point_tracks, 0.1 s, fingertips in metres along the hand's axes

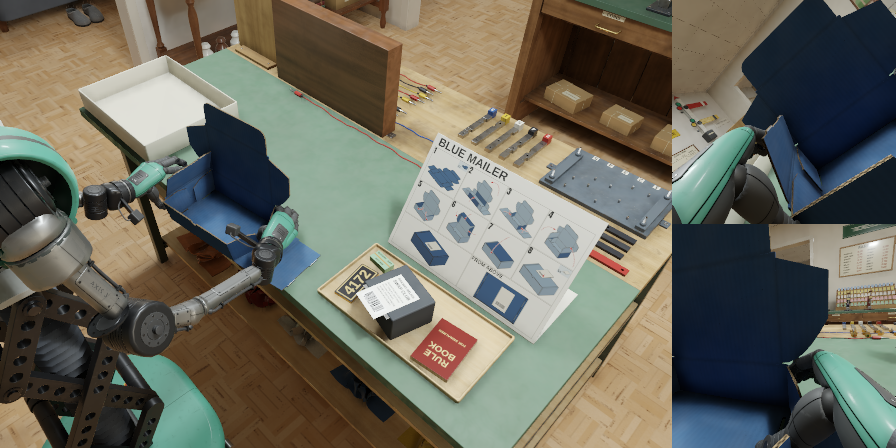R -173 -3 1407, -36 -5 93, 63 -75 20, 72, tips 18 -6 124, 21 86 127, 5 78 126, -13 106 121, -27 102 103. L -413 -94 1426, 36 20 91, -49 87 0, 96, tips 11 10 122, 21 -99 126, 4 -106 125, -12 -106 122, -28 -104 102. Base. Camera 1847, 0 -71 -71
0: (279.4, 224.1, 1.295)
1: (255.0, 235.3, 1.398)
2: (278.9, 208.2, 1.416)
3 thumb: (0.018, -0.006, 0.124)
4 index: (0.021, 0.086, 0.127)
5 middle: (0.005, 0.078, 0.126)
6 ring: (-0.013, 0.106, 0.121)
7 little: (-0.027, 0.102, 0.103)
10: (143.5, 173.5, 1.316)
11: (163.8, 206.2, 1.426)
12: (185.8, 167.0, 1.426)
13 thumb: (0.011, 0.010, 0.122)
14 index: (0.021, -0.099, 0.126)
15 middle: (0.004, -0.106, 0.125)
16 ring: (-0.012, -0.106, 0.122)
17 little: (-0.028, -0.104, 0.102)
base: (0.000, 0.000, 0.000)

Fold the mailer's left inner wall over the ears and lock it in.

0: (278.8, 225.4, 1.307)
1: (255.3, 235.9, 1.408)
2: (274.0, 212.4, 1.426)
3 thumb: (-0.005, -0.001, 0.122)
4 index: (0.022, 0.081, 0.127)
5 middle: (0.005, 0.073, 0.125)
7 little: (-0.028, 0.103, 0.103)
10: (134.5, 178.6, 1.306)
11: (156.8, 210.7, 1.415)
12: (178.2, 171.9, 1.414)
13 thumb: (0.022, 0.008, 0.123)
14 index: (0.022, -0.095, 0.127)
15 middle: (0.004, -0.105, 0.125)
16 ring: (-0.012, -0.106, 0.121)
17 little: (-0.028, -0.104, 0.103)
